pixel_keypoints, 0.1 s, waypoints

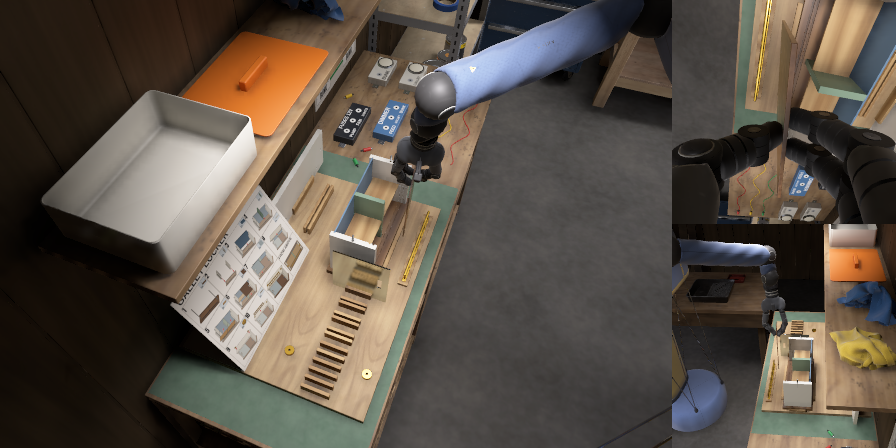R 201 -124 1325, 2 36 93, -97 -21 10, 0, tips 0 -10 176, 15 10 178, -15 10 177. Base. Camera 1332, -1 -61 -79

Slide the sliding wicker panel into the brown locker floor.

R573400562572433557565430557t500525486i500481491m500481490
